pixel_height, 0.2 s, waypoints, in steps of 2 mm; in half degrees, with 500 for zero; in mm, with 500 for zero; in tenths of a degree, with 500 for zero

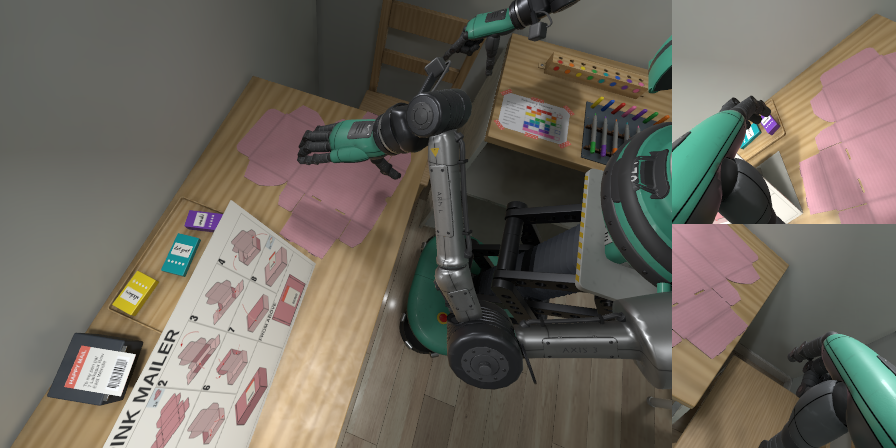R 341 568 665, 0 100 0, -93 0 36, 72, tips 15 -12 123, 16 105 124, 6 43 75, -10 40 67, -22 38 62. L 38 487 315, 0 100 0, 93 0 -36, 96, tips 15 36 106, 21 -129 107, 4 -131 108, -13 -131 105, -30 -123 86. Base. Camera 1570, 2 93 37, 100 -2 0

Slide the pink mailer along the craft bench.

R464063501500501500499t500500500i500500500m500500500r500500500l501501498 L350163541t500500500i500500501m500500500r500501501l499498498 B500500500
